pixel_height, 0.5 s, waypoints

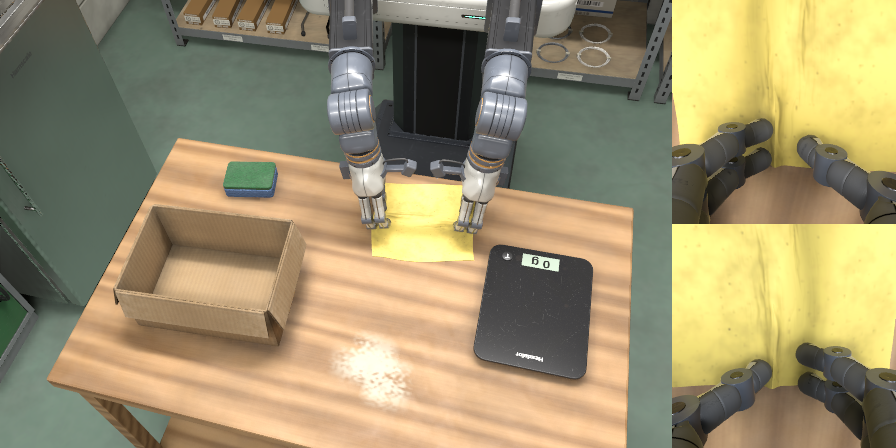R -2 973 723, 15 99 -7, -14 -5 -99, 17, tips 0 -17 145, 12 16 146, -12 17 146. L 147 973 706, -15 99 -3, 12 5 99, 17, tips 0 18 145, 12 -16 147, -12 -16 146. Camera 991, -7 81 58, 100 9 0

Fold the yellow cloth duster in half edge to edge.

R380209015496500501486t500507501i500491500m500493501 L464213016496500500483t500491500i500511499m500508500
